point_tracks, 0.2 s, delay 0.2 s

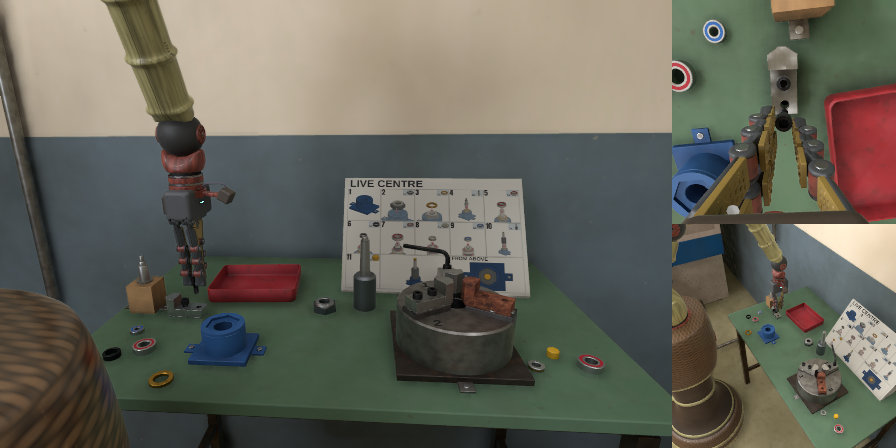R -282 101 814, 1 96 28, 14 -28 95, 15. Base. Camera 1168, -1 -96 -28
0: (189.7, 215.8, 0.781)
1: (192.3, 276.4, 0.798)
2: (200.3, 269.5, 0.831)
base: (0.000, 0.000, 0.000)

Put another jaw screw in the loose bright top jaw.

0: (190.7, 216.7, 0.781)
1: (193.9, 276.6, 0.801)
2: (200.6, 270.9, 0.828)
